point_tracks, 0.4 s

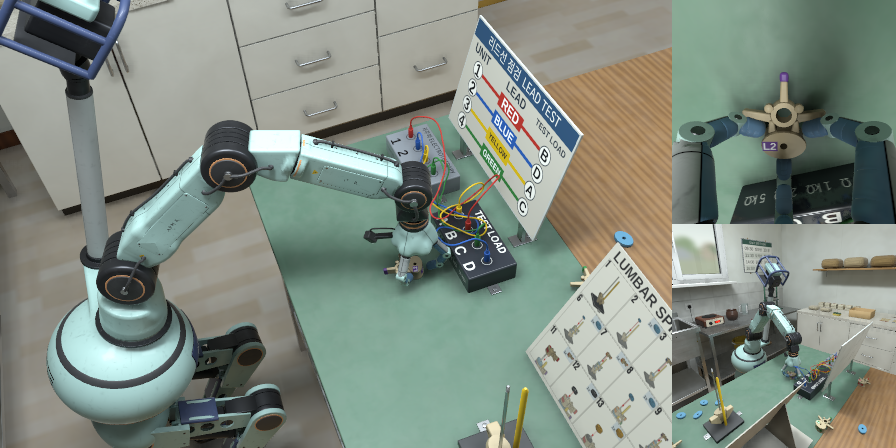R 171 96 1653, 10 67 74, 49 -68 54, 44, tips 0 -30 133, 26 15 133, -26 15 133. Base. Camera 1322, -10 -66 -74
0: (413.1, 230.9, 1.564)
1: (408.0, 278.4, 1.635)
2: (421.1, 257.2, 1.670)
3: (0.000, -0.030, 0.133)
4: (0.026, 0.015, 0.133)
5: (-0.026, 0.015, 0.133)
base: (0.000, 0.000, 0.000)

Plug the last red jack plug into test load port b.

0: (410.5, 221.7, 1.546)
1: (406.2, 269.6, 1.618)
2: (418.7, 249.4, 1.651)
3: (0.000, -0.029, 0.132)
4: (0.022, 0.013, 0.130)
5: (-0.022, 0.013, 0.131)
